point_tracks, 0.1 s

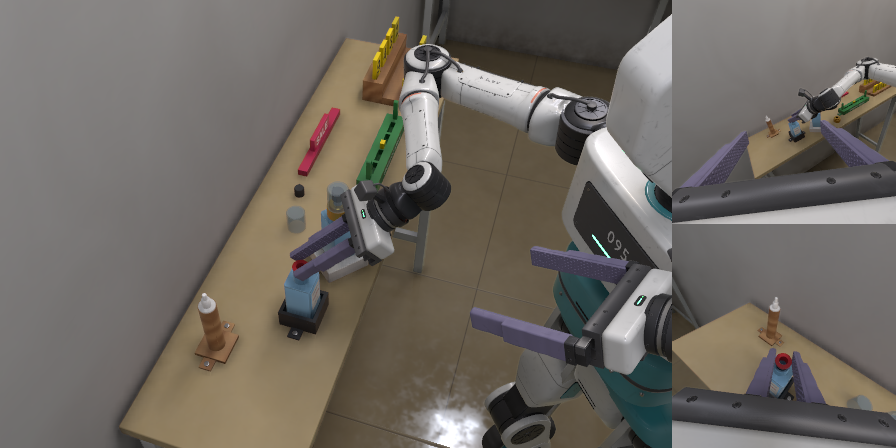R -60 68 1197, -78 49 38, -19 -77 60, 29. L 212 76 838, -72 -16 68, 66 -49 58, 128. Camera 1088, -1 -67 -75
0: (355.6, 228.5, 1.151)
1: (302.4, 274.6, 1.182)
2: (297.7, 251.6, 1.211)
10: (610.7, 310.9, 0.757)
11: (542.1, 254.4, 0.881)
12: (478.9, 321.2, 0.795)

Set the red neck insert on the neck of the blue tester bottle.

0: (355.6, 230.7, 1.155)
1: (302.5, 276.0, 1.187)
2: (298.1, 254.1, 1.215)
10: (610.8, 310.8, 0.757)
11: (542.0, 254.4, 0.881)
12: (479.0, 321.3, 0.795)
